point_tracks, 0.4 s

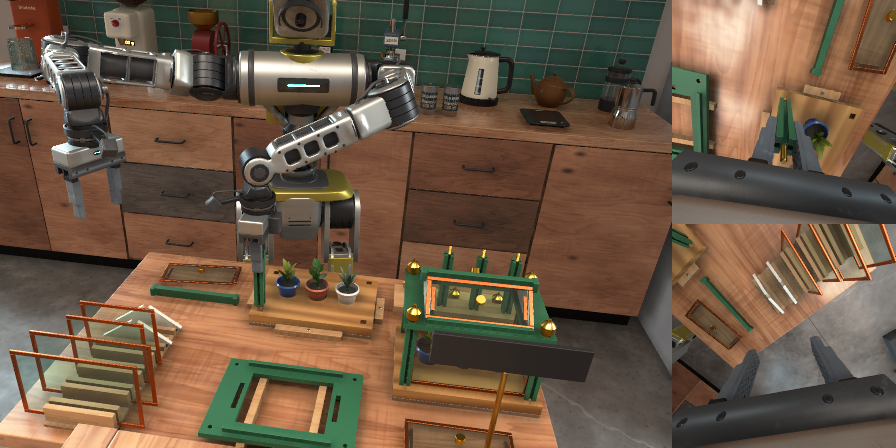R -436 -36 1017, -5 89 46, -53 36 -77, 66. L -156 79 1124, -4 89 46, 13 -45 89, 19. Base. Camera 735, 5 -89 -46
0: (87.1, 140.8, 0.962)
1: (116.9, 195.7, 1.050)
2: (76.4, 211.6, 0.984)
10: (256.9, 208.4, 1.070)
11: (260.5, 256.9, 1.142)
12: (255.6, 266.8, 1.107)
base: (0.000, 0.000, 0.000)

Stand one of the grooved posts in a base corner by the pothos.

0: (87.0, 141.1, 0.962)
1: (116.8, 195.9, 1.050)
2: (76.3, 211.8, 0.984)
10: (257.1, 214.3, 1.076)
11: (259.6, 264.5, 1.139)
12: (257.1, 269.6, 1.122)
